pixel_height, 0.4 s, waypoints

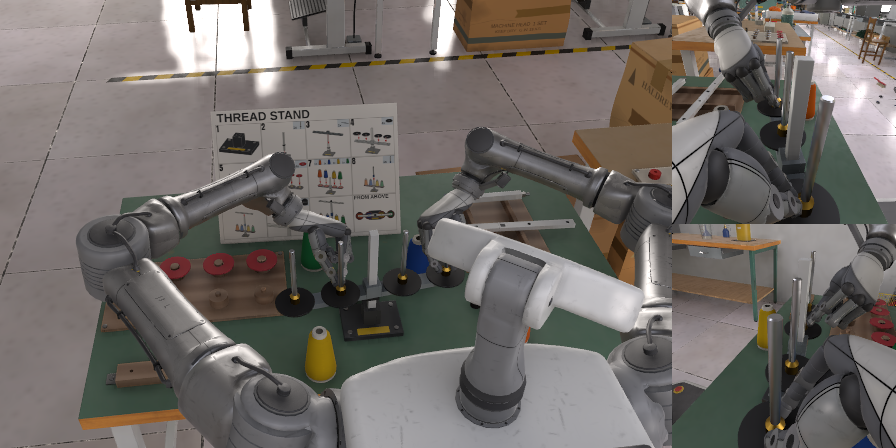R 204 909 968, 9 85 -52, -98 0 -17, 4, tips 16 34 134, 17 62 135, 7 48 71, -11 45 63. L -2 905 931, 21 79 -57, -94 0 -35, 0, tips 17 -44 135, 18 -53 135, 7 -47 74, -11 -45 65. Base. Camera 1028, -1 64 77, 100 1 0

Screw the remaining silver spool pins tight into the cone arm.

R443264119500517501496t504533485i506470484m500501497r499502497 L340280120499500500500t505461481i508535479m500500496r500499496 B500499500
